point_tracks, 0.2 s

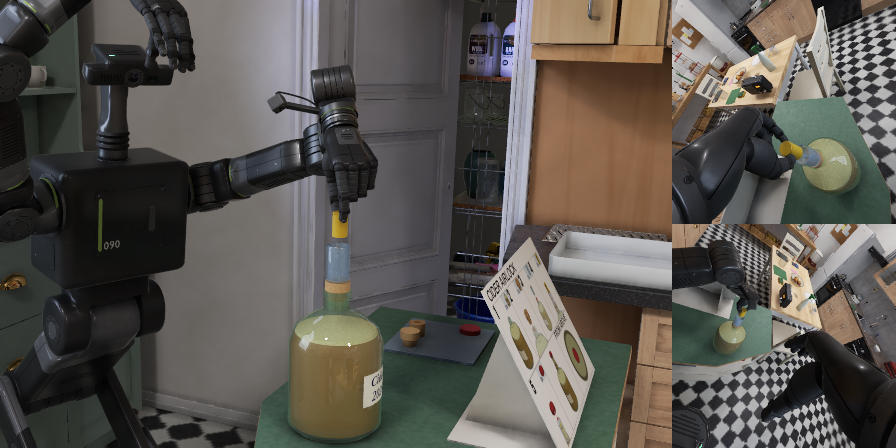R -279 -268 1334, -2 98 21, 68 17 -71, 96, tips 15 -12 123, 21 106 124, 4 106 125, -13 107 122, -28 104 102. L 6 -20 1299, -2 98 21, -28 -21 94, 10, tips 15 -30 124, 15 -65 125, 7 -44 64, -10 -43 57, -21 -41 52. Base. Camera 627, 2 -98 -21
0: (165.8, -13.1, 1.309)
1: (149.2, 60.8, 1.375)
2: (186.5, 62.8, 1.293)
3: (0.015, -0.012, 0.123)
4: (0.021, 0.106, 0.124)
5: (0.004, 0.106, 0.125)
6: (-0.013, 0.107, 0.122)
7: (-0.028, 0.104, 0.102)
10: (340.5, 136.9, 1.274)
11: (336.2, 209.1, 1.313)
12: (341.5, 212.7, 1.285)
13: (0.015, -0.030, 0.124)
14: (0.015, -0.065, 0.125)
15: (0.007, -0.044, 0.064)
16: (-0.010, -0.043, 0.057)
17: (-0.021, -0.041, 0.052)
base: (0.000, 0.000, 0.000)

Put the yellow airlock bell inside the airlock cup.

0: (165.8, -13.2, 1.309)
1: (149.2, 60.8, 1.375)
2: (186.5, 62.7, 1.293)
10: (340.5, 138.9, 1.275)
11: (337.0, 211.6, 1.309)
12: (340.6, 214.1, 1.291)
13: (0.015, -0.036, 0.122)
14: (0.016, -0.059, 0.123)
15: (0.007, -0.045, 0.064)
